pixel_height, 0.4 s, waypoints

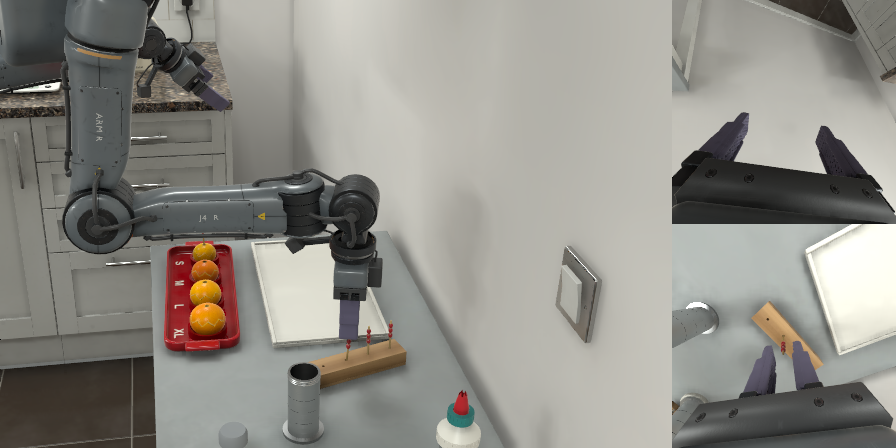R 42 762 1177, 0 100 0, 6 0 100, 26. L -244 606 1834, 56 66 49, -42 -28 86, 94. Base. Camera 854, 1 45 89, 100 -3 0

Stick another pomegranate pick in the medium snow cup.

R348337068 L212089248 B500500500
